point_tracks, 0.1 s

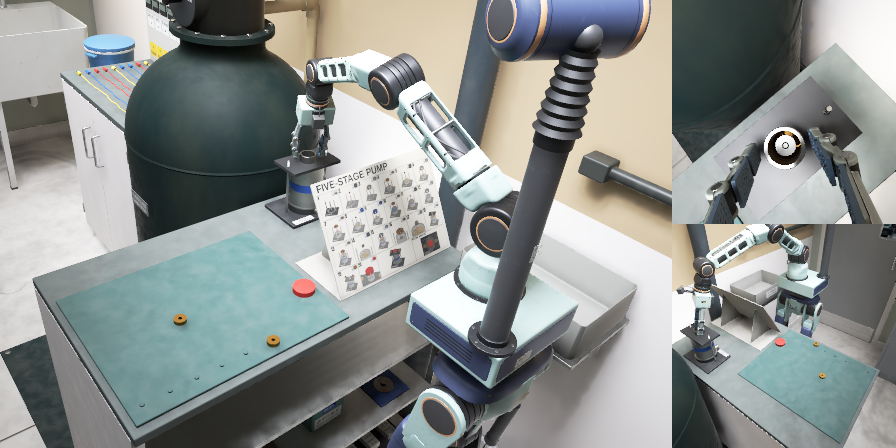R -80 -213 1724, -16 63 76, 96 -7 26, 64. Base. Camera 974, 8 -83 -55
0: (313.0, 118.2, 1.633)
1: (293.5, 150.2, 1.713)
2: (321.6, 149.2, 1.735)
base: (0.000, 0.000, 0.000)

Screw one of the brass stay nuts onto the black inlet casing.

0: (310.4, 112.2, 1.604)
1: (290.3, 145.5, 1.682)
2: (318.6, 144.1, 1.707)
